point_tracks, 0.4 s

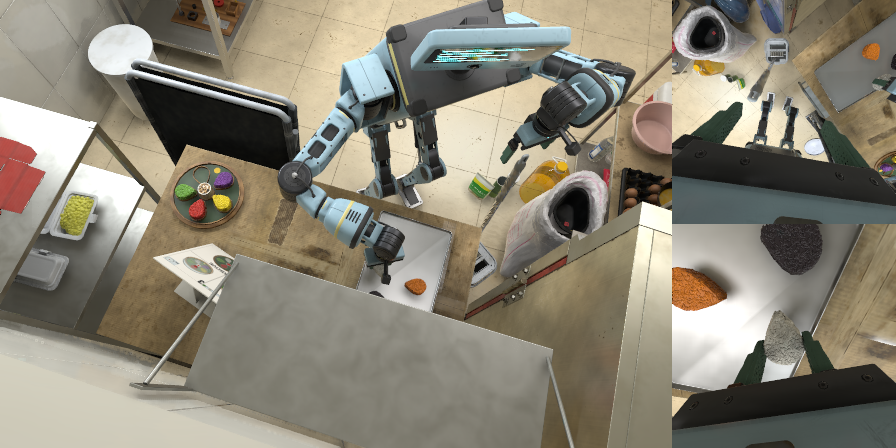R 139 124 1439, -2 35 94, -98 19 -9, 49. L 493 -190 1193, -1 35 94, -93 34 -14, 110. Base. Camera 2247, 1 -35 -94
0: (383.9, 251.2, 1.326)
1: (389.8, 260.3, 1.442)
2: (368.6, 264.6, 1.436)
10: (544.4, 124.9, 1.081)
11: (502.1, 158.1, 1.184)
12: (545.5, 142.3, 1.203)
base: (0.000, 0.000, 0.000)

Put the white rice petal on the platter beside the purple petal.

0: (354.9, 231.1, 1.303)
1: (362.5, 241.7, 1.418)
2: (342.4, 246.0, 1.412)
10: (544.2, 124.6, 1.081)
11: (501.9, 157.9, 1.184)
12: (545.4, 142.1, 1.203)
